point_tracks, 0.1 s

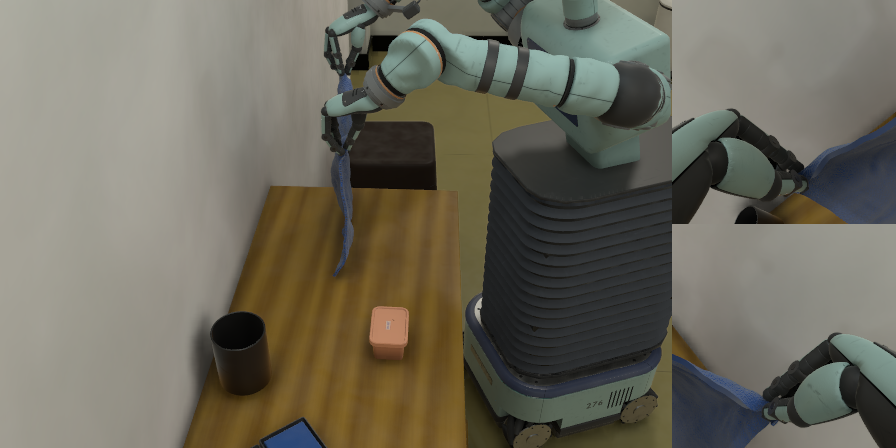R 11 -276 1276, -8 86 50, -99 0 -14, 0, tips 11 31 106, 19 41 105, 3 42 106. L 8 -120 1099, -7 73 68, 99 11 -2, 0, tips 14 -32 106, 19 -44 106, 4 -38 105. Camera 838, -4 -80 -60
0: (347.1, -0.9, 1.215)
1: (346.9, 68.0, 1.277)
2: (335.8, 67.6, 1.274)
3: (0.011, 0.031, 0.106)
4: (0.019, 0.041, 0.105)
5: (0.003, 0.042, 0.106)
10: (346.9, 76.3, 1.017)
11: (347.0, 145.1, 1.098)
12: (334.0, 143.7, 1.099)
13: (0.014, -0.032, 0.106)
14: (0.019, -0.044, 0.106)
15: (0.004, -0.038, 0.105)

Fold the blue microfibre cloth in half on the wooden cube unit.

0: (350.8, -0.2, 1.208)
1: (350.1, 69.0, 1.270)
2: (338.8, 68.4, 1.268)
3: (0.015, 0.057, 0.095)
4: (0.015, 0.025, 0.098)
5: (0.004, 0.033, 0.101)
10: (338.8, 72.2, 0.999)
11: (339.8, 141.9, 1.082)
12: (326.9, 139.6, 1.084)
13: (0.016, -0.057, 0.094)
14: (0.016, -0.026, 0.098)
15: (0.004, -0.032, 0.102)
